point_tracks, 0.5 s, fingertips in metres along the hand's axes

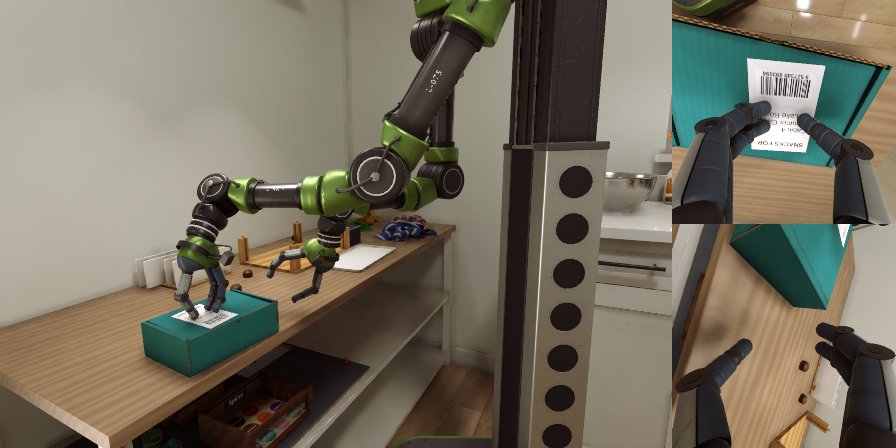R -126 149 1031, -76 65 8, -65 -74 -18, 70, tips 0 -45 146, 12 43 147, -12 43 147. L -273 173 857, 2 98 19, -50 17 -85, 28, tips 0 23 145, 12 -22 147, -12 -22 146. Base. Camera 407, -3 -98 -18
0: (320.6, 252.1, 1.022)
1: (296.2, 296.2, 1.039)
2: (271.6, 270.1, 1.023)
3 thumb: (0.000, -0.045, 0.146)
4 index: (0.012, 0.043, 0.147)
5 middle: (-0.012, 0.043, 0.147)
10: (197.3, 250.6, 0.835)
11: (192.9, 311.2, 0.837)
12: (211.2, 303.2, 0.878)
13 thumb: (0.000, 0.023, 0.145)
14 index: (0.012, -0.022, 0.147)
15 middle: (-0.012, -0.022, 0.146)
base: (0.000, 0.000, 0.000)

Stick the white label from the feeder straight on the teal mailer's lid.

0: (347.7, 235.2, 1.029)
1: (324.2, 280.5, 1.047)
2: (297.8, 251.7, 1.029)
3 thumb: (0.000, -0.049, 0.145)
4 index: (0.012, 0.048, 0.147)
5 middle: (-0.012, 0.048, 0.147)
10: (210.6, 252.8, 0.816)
11: (206.3, 315.0, 0.818)
12: (224.2, 306.6, 0.858)
15 middle: (-0.012, -0.022, 0.147)
